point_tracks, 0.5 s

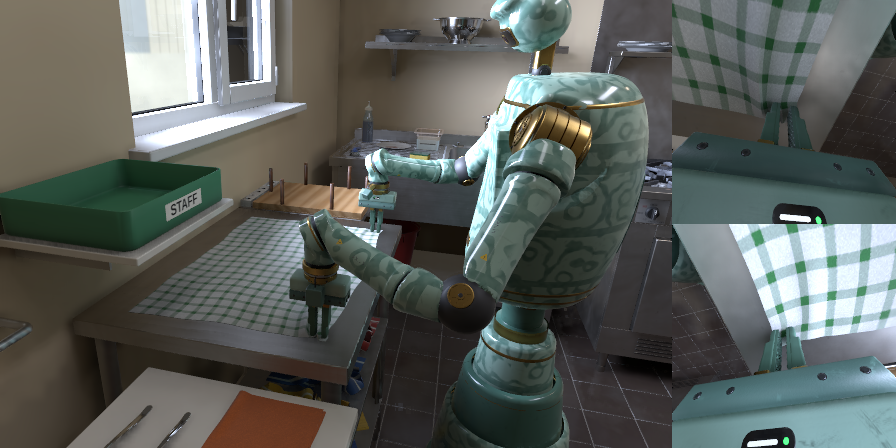R 126 14 1534, -3 94 33, -97 -11 22, 9. L -33 213 968, -3 94 35, 97 12 -23, 12. Base. Camera 1413, 3 -94 -34
0: (377.0, 190.8, 1.494)
1: (379.2, 227.8, 1.530)
2: (370.3, 226.8, 1.537)
10: (319.5, 275.2, 0.926)
11: (326.1, 330.4, 0.964)
12: (310.6, 327.7, 0.972)
base: (0.000, 0.000, 0.000)

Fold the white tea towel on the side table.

0: (377.2, 189.0, 1.493)
1: (378.6, 226.0, 1.530)
2: (371.2, 225.1, 1.535)
10: (319.4, 272.1, 0.925)
11: (324.6, 327.4, 0.963)
12: (312.0, 325.2, 0.969)
